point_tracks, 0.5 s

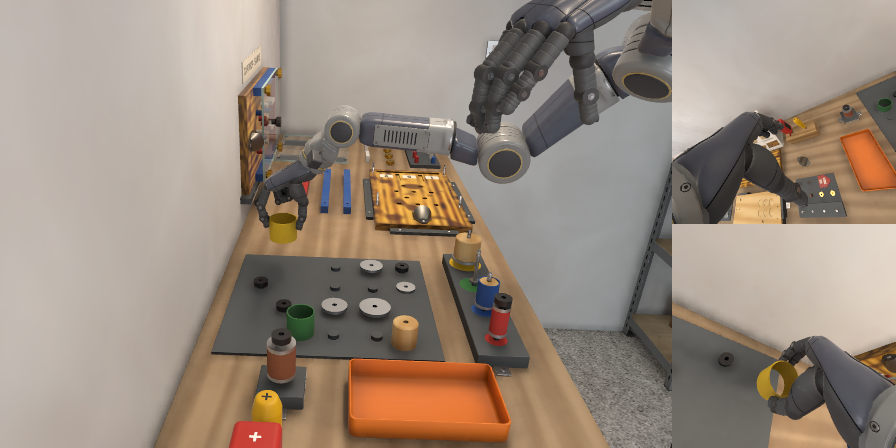R -109 -4 1148, -4 91 41, -97 -13 19, 50, tips 15 13 124, 24 78 125, 6 79 125, -10 42 56, -22 42 51. L 189 -104 529, -3 91 41, 97 -7 23, 96, tips 15 12 123, 21 -106 124, 4 -106 125, -13 -107 122, -28 -104 102. Base. Camera 574, 4 -91 -41
0: (282.1, 165.0, 1.099)
1: (298.3, 223.1, 1.141)
2: (265.6, 218.6, 1.154)
3: (0.015, 0.013, 0.124)
4: (0.024, 0.078, 0.125)
5: (0.006, 0.079, 0.125)
6: (-0.010, 0.042, 0.056)
7: (-0.022, 0.042, 0.051)
10: (559.5, -25.9, 0.481)
11: (587.7, 111.5, 0.543)
12: (478.9, 114.4, 0.516)
13: (0.015, 0.012, 0.123)
14: (0.021, -0.106, 0.124)
15: (0.004, -0.106, 0.125)
16: (-0.013, -0.107, 0.122)
17: (-0.028, -0.104, 0.102)
base: (0.000, 0.000, 0.000)

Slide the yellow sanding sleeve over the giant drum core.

0: (334.1, 147.0, 1.085)
1: (344.5, 206.9, 1.124)
2: (319.4, 201.9, 1.144)
3: (0.015, 0.025, 0.123)
4: (0.023, 0.073, 0.125)
5: (0.007, 0.073, 0.124)
6: (-0.011, 0.042, 0.056)
10: (559.9, -26.0, 0.480)
11: (588.0, 111.4, 0.543)
12: (479.2, 114.4, 0.516)
base: (0.000, 0.000, 0.001)
